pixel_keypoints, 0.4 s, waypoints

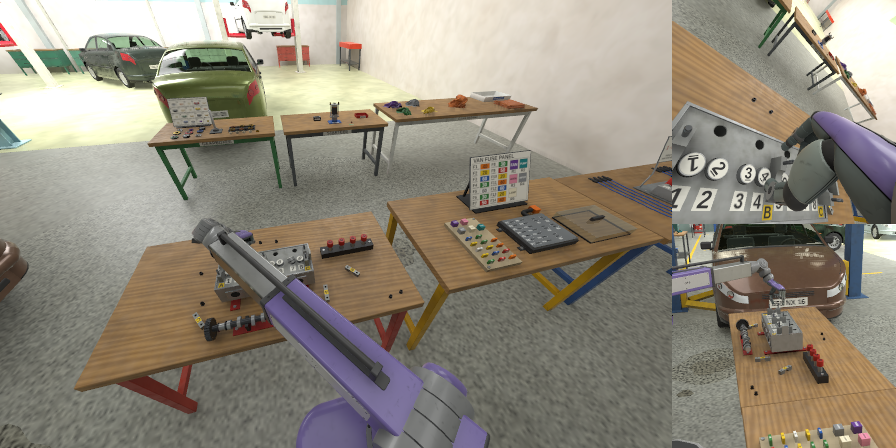R -368 113 908, 16 79 59, 15 -61 78, 24, tips 15 17 122, 15 78 123, 6 35 84, -8 31 78, -18 32 70. Base. Camera 905, 0 -75 -66

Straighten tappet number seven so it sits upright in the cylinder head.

R423497559430539536441527535t500500500i500500500m500501503r500500500l500500501 B500500500
